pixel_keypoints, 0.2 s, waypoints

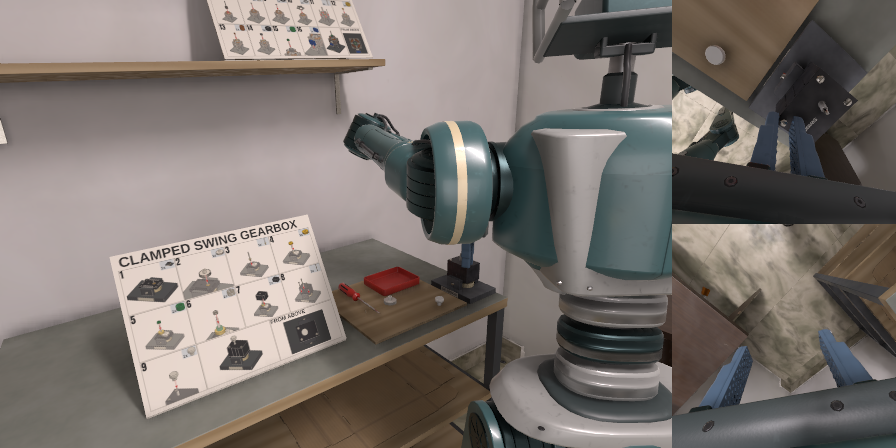R 638 24 966, 6 95 30, -100 4 5, 70. L 343 98 1055, 6 95 31, 56 -29 78, 13. Base. Camera 530, -6 -95 -30

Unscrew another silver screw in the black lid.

R771440500 L631489500631551500627558500 B500500500
